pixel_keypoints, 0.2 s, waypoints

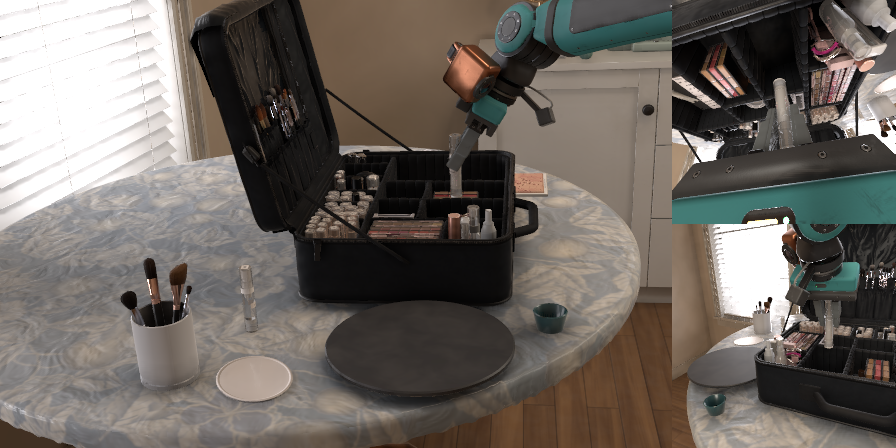R 191 -102 1447, -44 80 41, -19 37 -91, 18. Camera 625, -7 -93 -36

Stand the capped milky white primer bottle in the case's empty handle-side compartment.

R656327505619417503618427507
